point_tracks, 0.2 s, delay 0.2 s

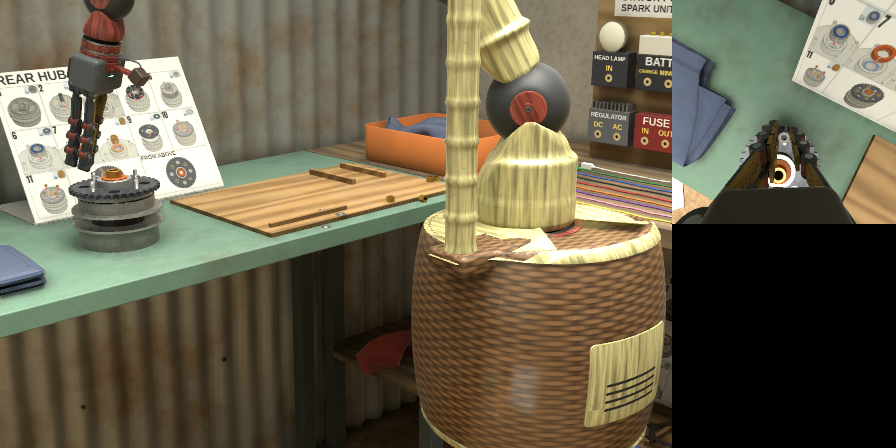R -433 -118 1609, -24 91 35, 32 -26 91, 18. Base. Camera 1306, -1 -96 -27
0: (93.5, 87.7, 1.567)
1: (76.6, 156.8, 1.592)
2: (89.1, 152.4, 1.626)
base: (0.000, 0.000, 0.000)

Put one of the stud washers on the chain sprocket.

0: (100.3, 91.0, 1.566)
1: (83.2, 159.9, 1.591)
2: (95.0, 155.6, 1.624)
